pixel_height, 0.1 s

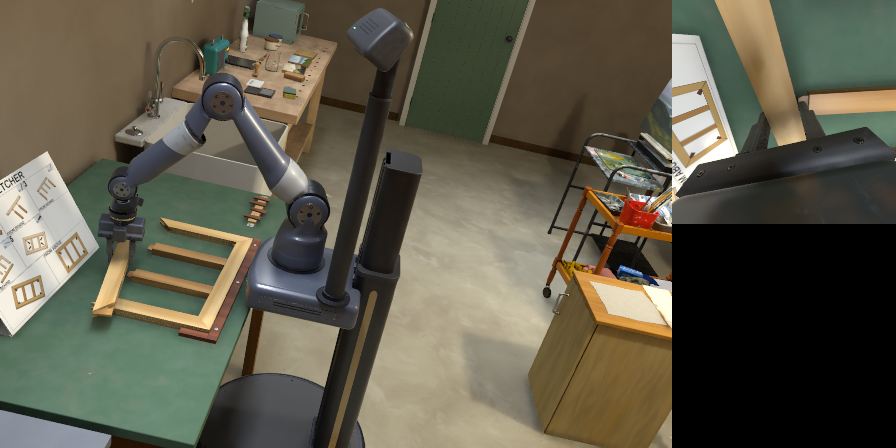R -397 949 1419, 0 100 -1, 99 0 12, 42. Base. Camera 1002, 9 46 88, 98 -20 0

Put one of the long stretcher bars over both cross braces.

R119247052501519500490 B500500500
